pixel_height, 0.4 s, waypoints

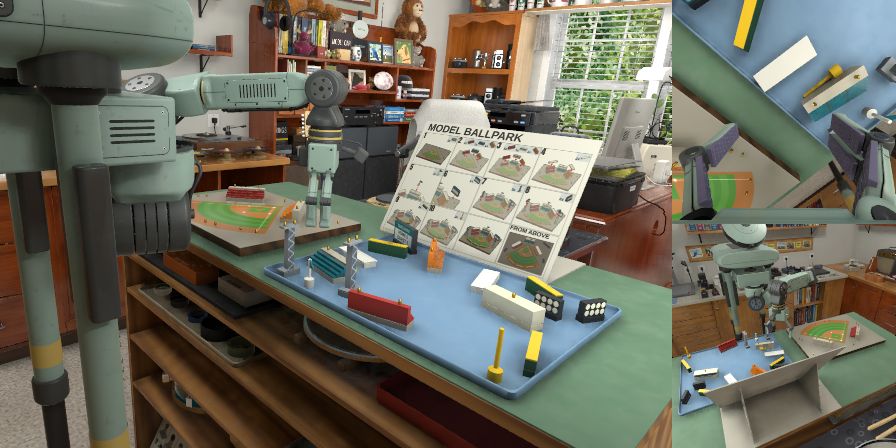R -16 259 963, 0 100 1, -8 1 -100, 108. Base. Camera 349, 1 27 96, 100 -5 0

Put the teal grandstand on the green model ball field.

R333231077499440500500 B500500500
